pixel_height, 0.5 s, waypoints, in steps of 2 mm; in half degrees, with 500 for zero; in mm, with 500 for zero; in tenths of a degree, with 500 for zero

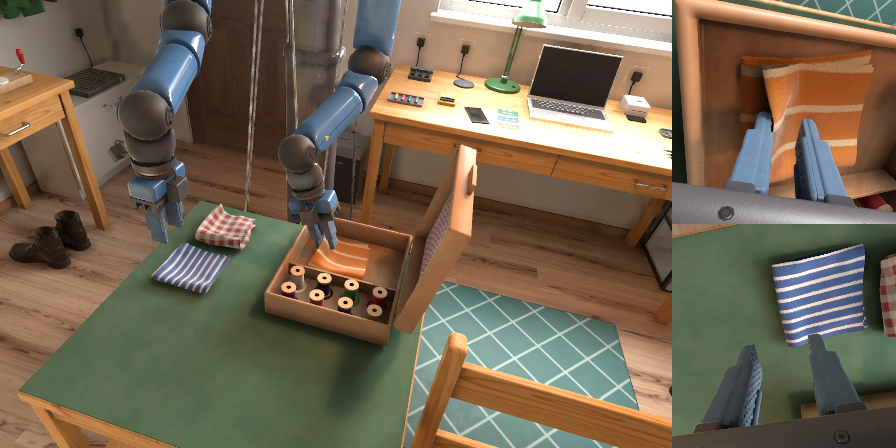R -273 528 630, -1 100 0, 27 0 96, 40. L 28 642 749, 32 94 -9, 89 -34 -29, 22. Base. Camera 1465, 5 62 79, 100 -8 0

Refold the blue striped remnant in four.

R167227468 L320218443500500501500 B500500500
